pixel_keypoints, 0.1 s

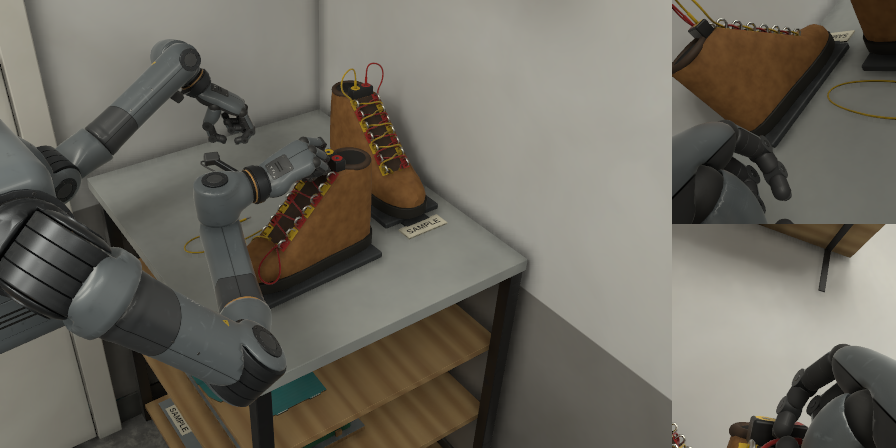R -31 -109 1421, 52 6 85, 69 -61 -38, 0, tips 16 37 108, 24 50 110, 6 45 64, -14 42 56. L -226 -175 1695, -1 82 58, -99 9 -14, 5, tips 18 -31 107, 25 -62 109, 6 -44 74, -13 -40 67. Base. Camera 951, 0 -81 -58

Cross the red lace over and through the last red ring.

R445396503478417503488403502t502507497i499493496r500500500 L391302500387378500402377500t500501500i500501500m500500499r500500500 B500500500
